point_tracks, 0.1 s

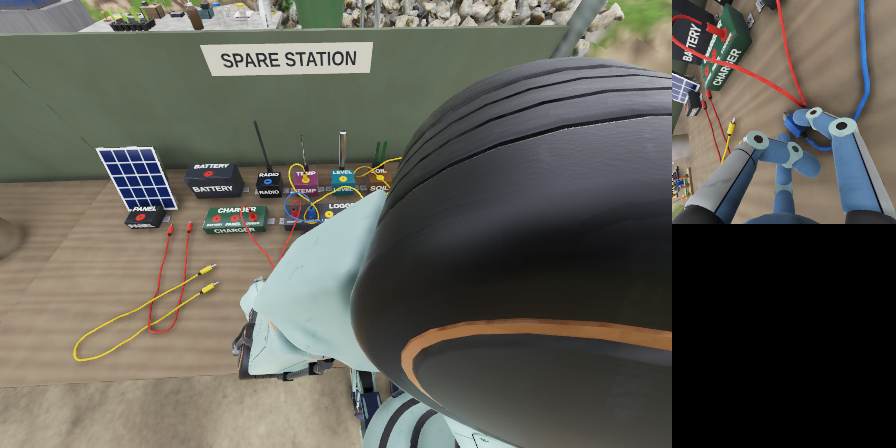R -183 153 564, -33 -12 94, 31 92 23, 31, tips 0 28 102, 18 10 147, -18 10 147. Base. Head -3 54. Camera 581, 0 -58 -81
0: (264.2, 306.1, 0.452)
1: (258.6, 274.9, 0.559)
2: (266.3, 292.2, 0.570)
3: (0.000, 0.028, 0.102)
4: (0.018, 0.010, 0.147)
5: (-0.018, 0.010, 0.147)
base: (0.000, 0.000, 0.000)
head: (-0.050, 0.949)

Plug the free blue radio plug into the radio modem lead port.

0: (264.2, 306.1, 0.452)
1: (259.0, 275.8, 0.559)
2: (265.9, 291.5, 0.570)
4: (0.013, 0.008, 0.147)
5: (-0.013, 0.008, 0.147)
head: (-0.052, 0.947)
